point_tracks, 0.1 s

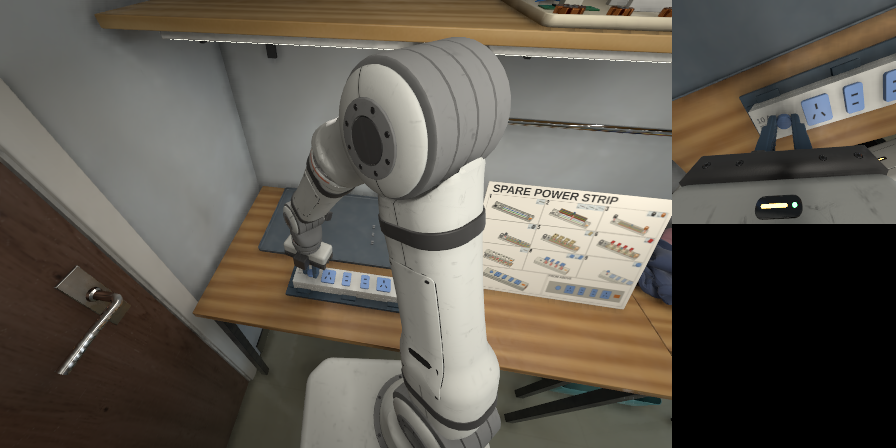R -68 129 707, 0 67 74, 91 31 -28, 20. Base. Camera 676, 0 -67 -74
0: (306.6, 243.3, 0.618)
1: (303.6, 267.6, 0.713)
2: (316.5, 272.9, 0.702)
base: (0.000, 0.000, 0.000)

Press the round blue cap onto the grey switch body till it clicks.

0: (307.0, 244.2, 0.621)
1: (306.9, 269.6, 0.712)
2: (313.4, 272.3, 0.707)
